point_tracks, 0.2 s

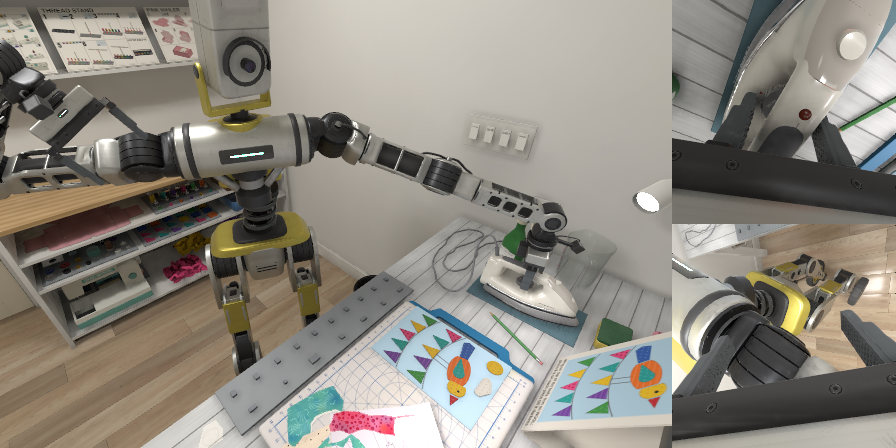R -427 -134 635, 51 56 65, -53 80 -27, 110. L 547 158 926, 2 84 54, -51 48 -71, 55. Base. Camera 1489, -2 -84 -54
0: (52.6, 106.8, 0.557)
1: (141.5, 131.3, 0.652)
2: (94.3, 180.4, 0.617)
10: (538.4, 244.4, 0.861)
11: (523.8, 285.9, 0.899)
12: (526.2, 270.3, 0.953)
base: (0.000, 0.000, 0.000)

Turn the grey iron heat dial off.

0: (52.7, 106.9, 0.557)
1: (141.5, 131.4, 0.653)
2: (94.4, 180.5, 0.617)
10: (538.2, 245.0, 0.861)
11: (524.7, 286.8, 0.899)
12: (525.0, 270.6, 0.954)
